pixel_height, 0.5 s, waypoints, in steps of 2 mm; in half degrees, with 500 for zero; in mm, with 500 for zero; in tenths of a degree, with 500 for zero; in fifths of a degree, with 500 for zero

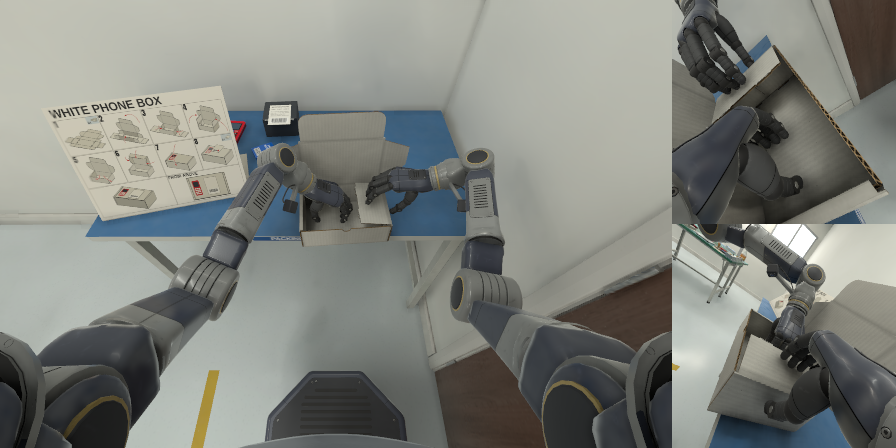R 122 562 455, -47 88 1, -88 -47 10, 59, tips 15 11 125, 21 87 125, 4 82 125, -13 83 122, -28 85 109. L -17 627 458, 0 100 1, -100 0 -5, 55, tips 15 -12 125, 21 -82 126, 4 -82 125, -13 -82 121, -28 -84 109. Base. Head 0 55. Camera 1445, 0 82 57, 100 0 0

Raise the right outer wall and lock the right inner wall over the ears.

R377210423500496460490t500507500i499492500m500500501r500492500l500492500 L329220404498501500498t499499500i500501499m500500500r500500500l500500500 B500500500 E497499
